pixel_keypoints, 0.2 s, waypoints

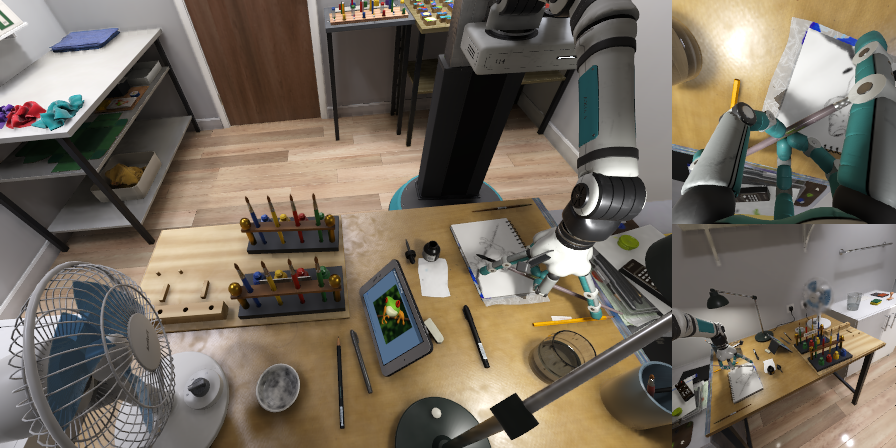R 435 122 668, 7 65 76, 51 -68 53, 7, tips 0 -10 133, 104 -34 136, 6 10 133, -7 10 133, -105 -34 136. Base. Camera 668, -7 -65 -76

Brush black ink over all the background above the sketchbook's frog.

R729528486700585491702573486t500503497i502499499m498496498r502497497l499499499 B500500500
